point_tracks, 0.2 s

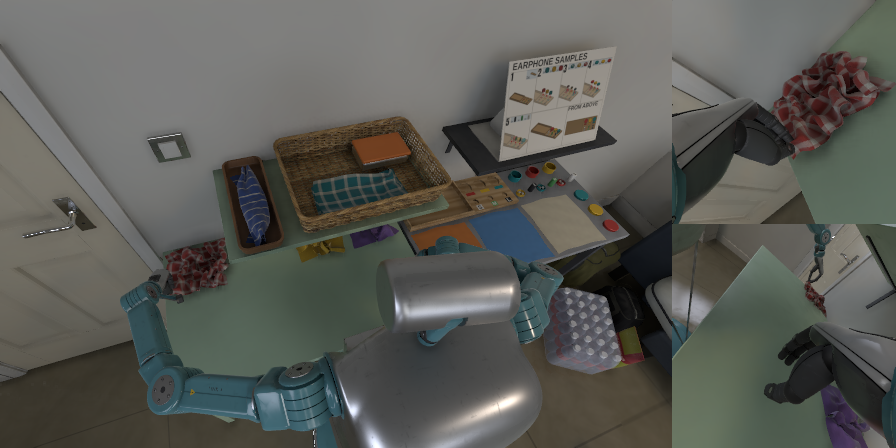R 204 196 1121, -9 57 82, -100 -6 -7, 44, tips 15 17 124, 21 76 125, 5 76 125. L -543 217 1093, -7 55 83, 28 81 -51, 0, tips 15 -44 123, 20 -58 125, 4 -55 124. Base. Camera 1095, 6 -58 -81
0: (405.3, 264.5, 1.023)
1: (405.0, 281.8, 1.123)
2: (386.4, 280.8, 1.119)
3: (0.015, 0.017, 0.124)
4: (0.021, 0.076, 0.125)
5: (0.005, 0.076, 0.125)
10: (155.7, 273.6, 0.993)
11: (169.5, 291.8, 1.088)
12: (169.3, 286.2, 1.098)
13: (0.015, -0.044, 0.123)
14: (0.020, -0.058, 0.125)
15: (0.004, -0.055, 0.124)
base: (0.000, 0.000, 0.000)

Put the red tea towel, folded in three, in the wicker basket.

0: (405.3, 264.6, 1.023)
1: (405.1, 281.8, 1.123)
2: (386.4, 280.9, 1.118)
5: (0.005, 0.075, 0.125)
10: (158.4, 276.1, 0.972)
11: (172.3, 294.1, 1.068)
12: (172.5, 288.3, 1.078)
13: (0.018, -0.059, 0.117)
14: (0.020, -0.045, 0.120)
15: (0.004, -0.050, 0.122)
